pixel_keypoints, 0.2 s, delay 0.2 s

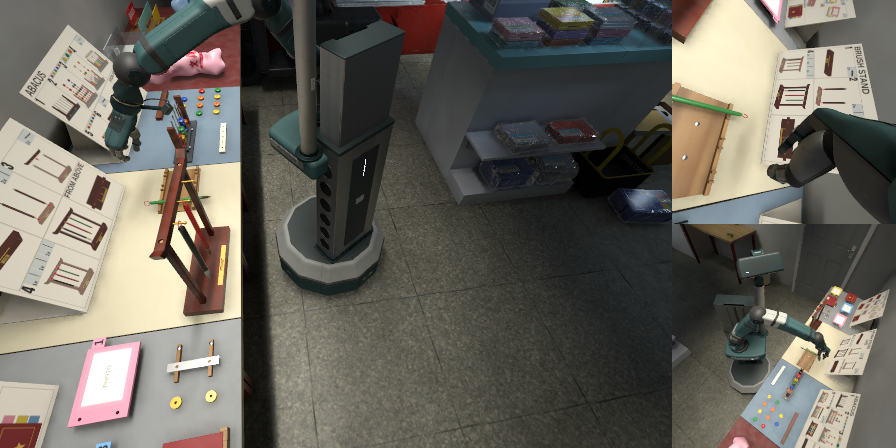R -571 -199 902, -27 30 91, -46 80 -40, 11, tips 15 29 124, 15 66 125, 7 43 74. Base. Camera 1576, 4 -60 -80

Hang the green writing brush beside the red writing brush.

R307383505315406500308422497t500499500i500500500m500500500 B500500500
